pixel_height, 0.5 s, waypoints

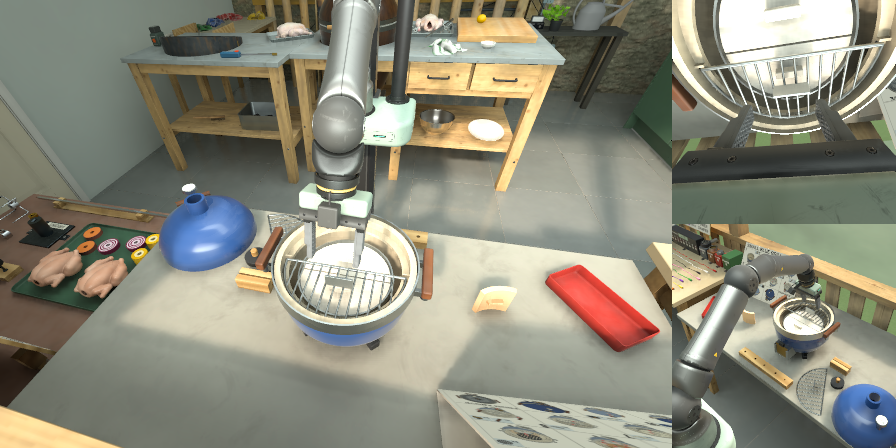R -22 411 363, -8 97 -25, 96 1 -29, 74. Base. Camera 644, -3 68 73, 100 4 0

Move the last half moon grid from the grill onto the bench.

R337259231500495499500
